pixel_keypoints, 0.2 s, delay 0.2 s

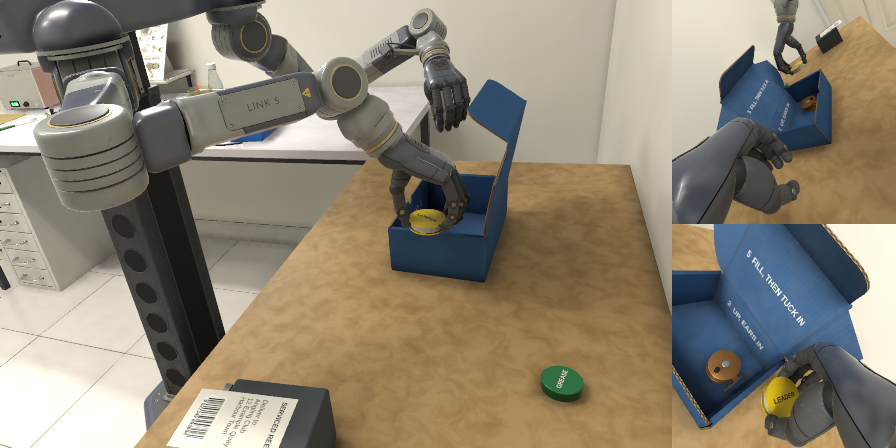R 136 -11 770, 11 88 46, 99 -9 -7, 43, tips 15 16 124, 21 74 126, 4 75 125, -13 69 122, -28 71 109. L 221 -210 1096, 13 97 22, -3 -22 98, 23, tips 15 -28 124, 21 -66 126, 4 -66 126, -12 -66 121, -28 -68 109. Base. Camera 1246, -12 -88 -46

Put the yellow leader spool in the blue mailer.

R602340619590448609618443613t500517497i499489498m500493499r500499500l500501500 L598263500601350500605351500t500500500m500501500l500500500
